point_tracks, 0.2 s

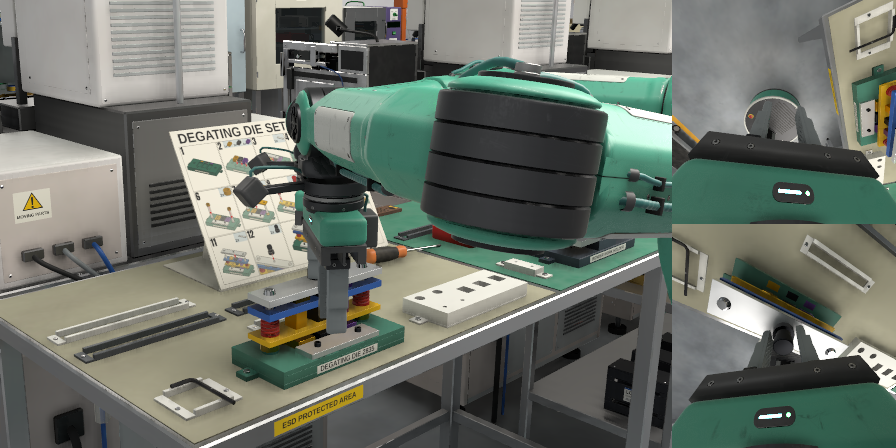R -25 60 1239, -1 97 26, 16 -25 95, 35. L -4 97 929, -1 96 27, -20 -26 94, 35. Base. Camera 522, 1 -96 -27
0: (317.9, 183.0, 1.208)
1: (313.9, 270.4, 1.212)
2: (320.7, 258.9, 1.265)
10: (332.5, 205.3, 0.897)
11: (326.3, 304.0, 0.955)
12: (336.4, 322.5, 0.903)
base: (0.000, 0.000, 0.000)

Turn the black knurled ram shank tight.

0: (317.4, 183.1, 1.207)
1: (315.9, 267.0, 1.227)
2: (318.0, 262.2, 1.250)
10: (332.4, 205.4, 0.897)
11: (326.2, 304.1, 0.955)
12: (336.3, 322.6, 0.903)
